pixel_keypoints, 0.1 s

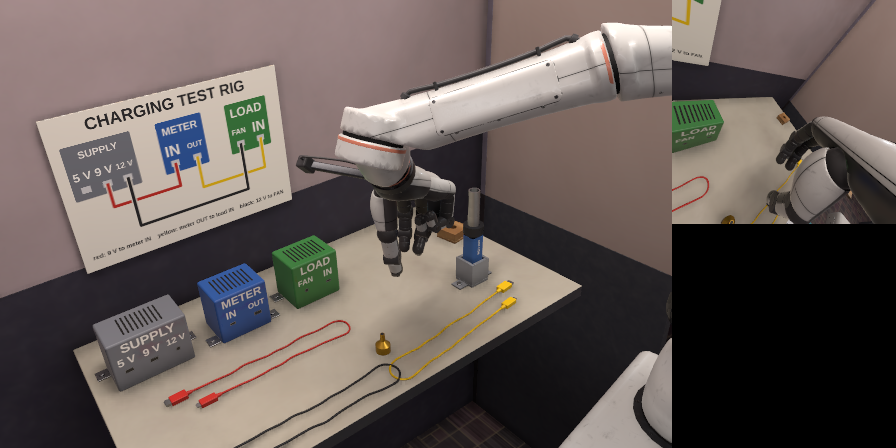R 112 48 986, 10 87 49, 44 -48 76, 46, tips 22 32 177, 33 100 178, 8 101 178, -14 57 94, -30 56 84. Camera 689, -8 -87 -48

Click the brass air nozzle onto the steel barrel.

R548491493547604490555570495t499499500i500500500r500500500l500500500
